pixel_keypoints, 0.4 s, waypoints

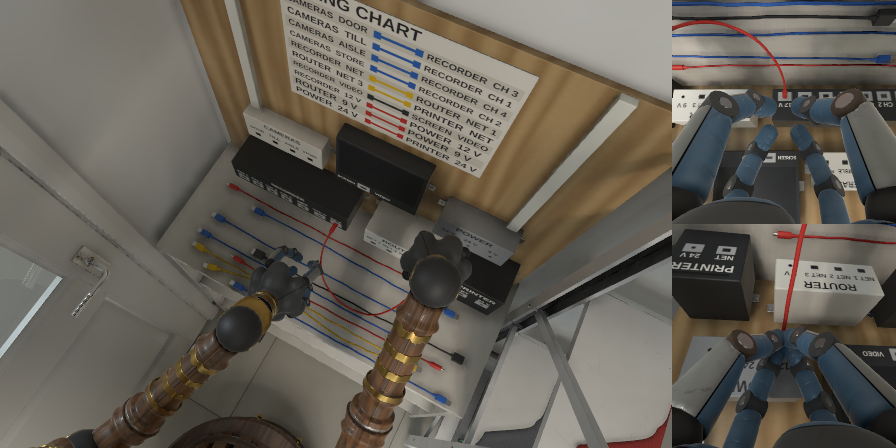R 214 67 1065, 20 -9 98, -39 -92 0, 0, tips 0 -9 180, 9 0 180, 1 10 180, -8 1 181. L -79 103 1137, 33 -30 90, -87 28 41, 29, tips 0 24 178, 25 0 179, 0 -24 178, -25 0 179. Base. Camera 1264, 0 -37 -93

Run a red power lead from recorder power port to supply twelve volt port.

R600554503t500533476i454500460m499453460r549499458 L442598499455570501475562498t500500500i500500500m500500500r499500500 B500500500
